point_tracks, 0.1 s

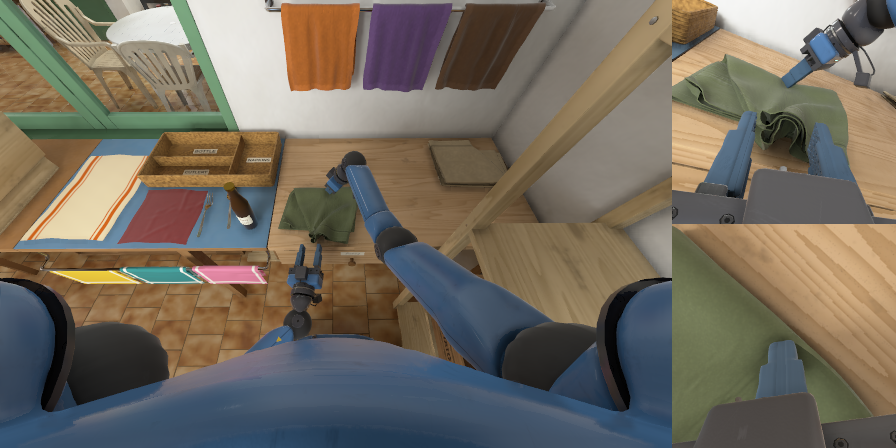R -25 -139 929, -37 24 90, 59 -69 43, 0. L -81 81 734, 9 -83 56, 97 -4 -22, 45. Base. Head 0 58. Camera 1539, 0 -53 -85
0: (340.3, 176.1, 0.821)
1: (327.3, 190.3, 0.925)
2: (330.3, 187.2, 0.933)
10: (303.3, 284.8, 0.667)
11: (319.6, 248.0, 0.726)
12: (300.2, 248.3, 0.741)
base: (0.000, 0.000, 0.000)
head: (-0.001, 1.012)

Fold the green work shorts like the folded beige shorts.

0: (340.3, 176.5, 0.823)
1: (327.3, 190.8, 0.926)
2: (330.3, 187.7, 0.935)
10: (303.4, 284.8, 0.667)
11: (319.6, 248.0, 0.727)
12: (300.2, 248.3, 0.741)
